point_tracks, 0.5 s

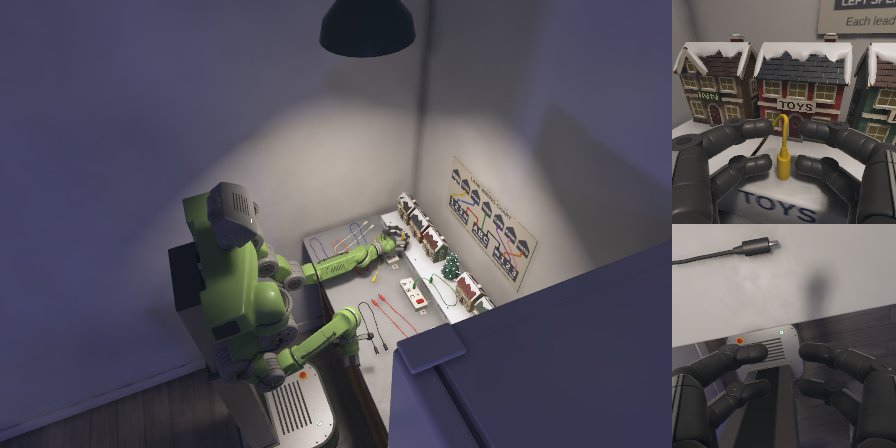R 52 493 1596, 7 70 71, 18 69 -70, 25, tips 18 -21 131, 18 20 130, -18 21 130, -18 -21 130. L 311 46 1952, 82 -37 44, 58 56 -59, 21, tips 18 19 131, 18 -17 130, -18 -18 130, -18 18 130. Base. Camera 1532, -7 -70 -71
0: (347.4, 339.6, 1.510)
1: (347.7, 350.5, 1.611)
2: (350.2, 361.5, 1.580)
3: (0.018, -0.021, 0.131)
4: (0.018, 0.020, 0.130)
5: (-0.018, 0.021, 0.130)
6: (-0.018, -0.021, 0.130)
10: (383.3, 243.6, 1.899)
11: (406.7, 235.8, 1.940)
12: (400.7, 230.6, 1.964)
13: (0.018, 0.019, 0.131)
14: (0.018, -0.017, 0.130)
15: (-0.018, -0.018, 0.130)
16: (-0.018, 0.018, 0.130)
base: (0.000, 0.000, 0.000)

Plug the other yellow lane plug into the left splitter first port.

0: (347.1, 339.7, 1.510)
1: (347.5, 350.6, 1.611)
2: (349.9, 361.6, 1.580)
10: (377.8, 239.4, 1.836)
11: (401.4, 232.0, 1.885)
12: (394.0, 226.3, 1.911)
13: (0.018, 0.020, 0.131)
14: (0.018, -0.021, 0.131)
15: (-0.018, -0.021, 0.130)
16: (-0.018, 0.021, 0.130)
